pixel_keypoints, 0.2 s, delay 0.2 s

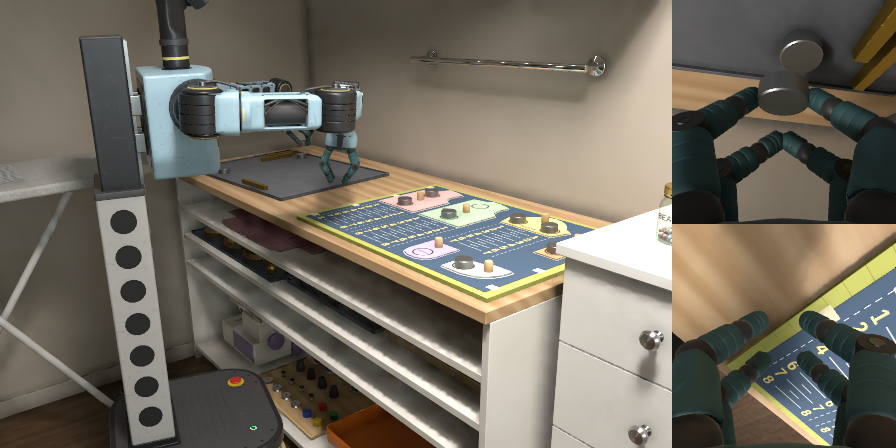R 6 -126 1755, -8 95 32, 99 11 -7, 22, tips 19 -19 131, 19 19 131, -19 19 131, -19 -19 131. L -110 -309 2368, 37 68 63, -75 -17 63, 29, tips 19 22 130, 19 -23 131, -19 -6 125, -19 4 125. Base. Camera 506, -4 -95 -31

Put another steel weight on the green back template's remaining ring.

R505363500492427500510430500t500500500i500500500m500500500r500499500 L473333460484373459491374462t500471487i500543475m500522485r500479486 B500500500
